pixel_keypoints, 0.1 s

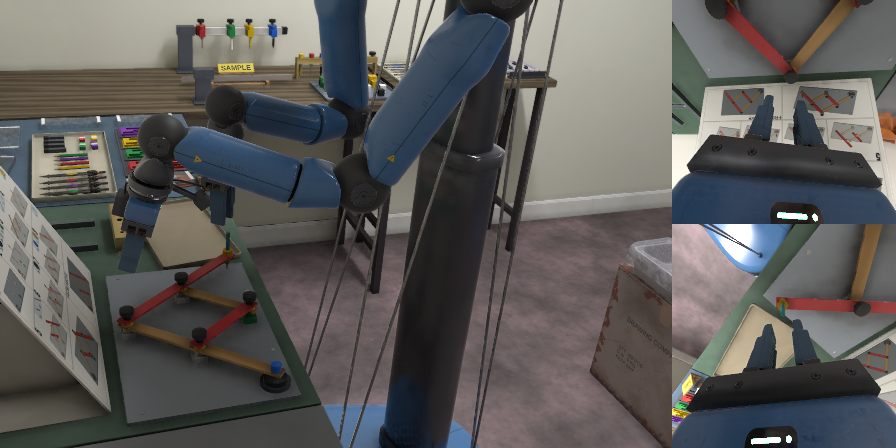R -223 -18 1496, -10 89 45, -29 41 -87, 26. L -342 57 1266, -33 85 41, 8 45 -89, 30. Base. Camera 1604, 7 -89 -45

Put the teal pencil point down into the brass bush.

R384396499387474499377488500 L316454501296558501301536501 B500500500
